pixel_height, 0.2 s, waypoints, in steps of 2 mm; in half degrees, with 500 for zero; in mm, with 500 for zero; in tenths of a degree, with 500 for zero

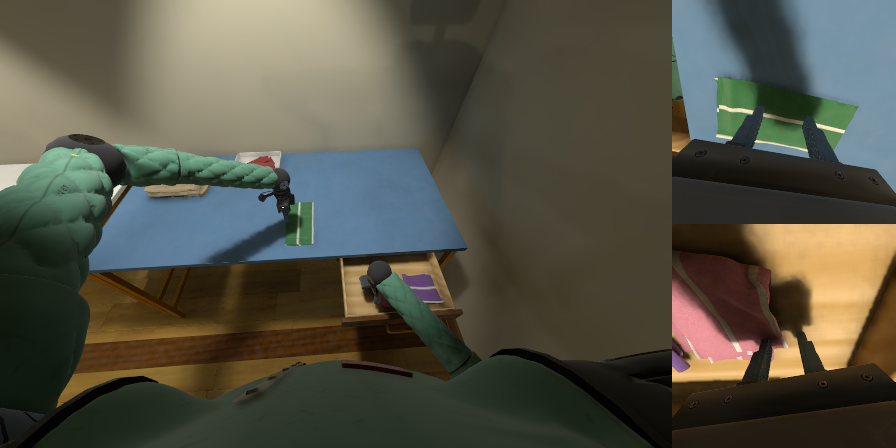R 154 948 397, -1 98 20, -97 4 -22, 36. L -222 790 670, 0 100 0, -7 0 100, 55. Base. Camera 1669, 0 79 61, 100 0 0

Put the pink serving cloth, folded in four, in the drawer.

R370283360 L287213440 B500500500
